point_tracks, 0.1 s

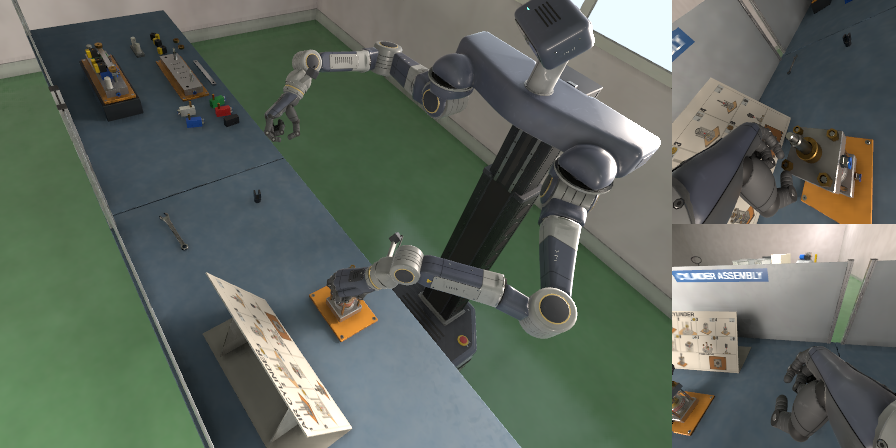R -146 -234 1247, 16 95 26, -90 25 -35, 9, tips 17 30 107, 18 64 108, 6 43 74, -10 40 66, -21 39 59. L 25 186 1132, -11 64 76, 97 23 -4, 9, tips 17 -30 107, 18 -64 108, 6 -44 74, -10 -40 66, -22 -39 60. Base. Camera 1122, 11 -64 -76
0: (275.7, 98.2, 1.217)
1: (288.9, 140.3, 1.252)
2: (279.2, 142.2, 1.242)
3: (0.017, 0.030, 0.107)
4: (0.018, 0.064, 0.108)
5: (0.006, 0.043, 0.074)
6: (-0.010, 0.040, 0.066)
7: (-0.021, 0.039, 0.059)
10: (351.4, 268.7, 1.041)
11: (350.2, 295.8, 1.131)
12: (339.3, 293.2, 1.133)
13: (0.017, -0.030, 0.107)
14: (0.018, -0.064, 0.108)
15: (0.006, -0.044, 0.074)
16: (-0.010, -0.040, 0.066)
17: (-0.022, -0.039, 0.060)
base: (0.000, 0.000, 0.000)

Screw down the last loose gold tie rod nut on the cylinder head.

0: (275.9, 97.8, 1.218)
1: (289.0, 139.9, 1.253)
2: (279.3, 141.7, 1.243)
3: (0.016, 0.030, 0.107)
4: (0.017, 0.064, 0.107)
5: (0.006, 0.043, 0.073)
6: (-0.010, 0.040, 0.065)
10: (352.0, 266.4, 1.045)
11: (350.7, 293.7, 1.135)
12: (340.1, 291.1, 1.137)
13: (0.018, -0.030, 0.107)
17: (-0.021, -0.039, 0.059)
